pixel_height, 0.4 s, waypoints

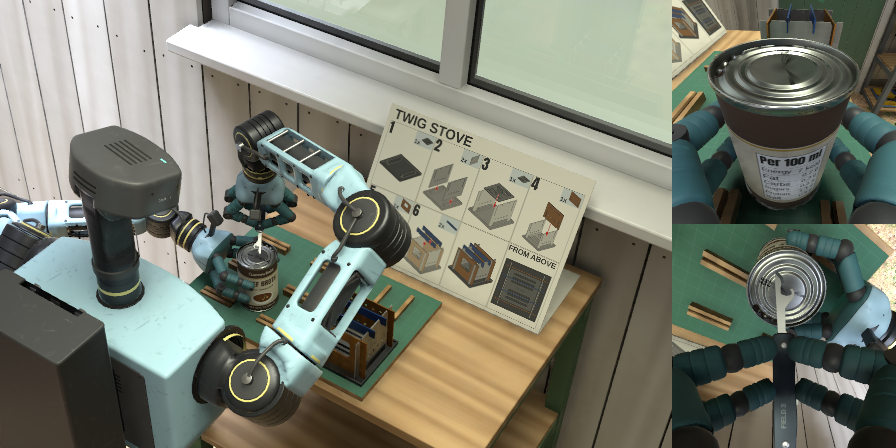R -113 1238 1436, -4 99 16, -100 -4 4, 5, tips 19 -12 106, 19 10 105, -19 15 108, -19 -14 108. L -120 1349 1409, 84 25 -48, -50 0 -87, 64, tips 19 39 131, 19 -41 131, -19 -42 131, -19 42 131. Base. Camera 1415, 1 65 76, 100 -2 0

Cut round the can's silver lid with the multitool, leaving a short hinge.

R256220177502500501497t500500499i500498499m500492495r500507495 L257277065500500500485t500491499i500517499m500517499r500484499 B500500500
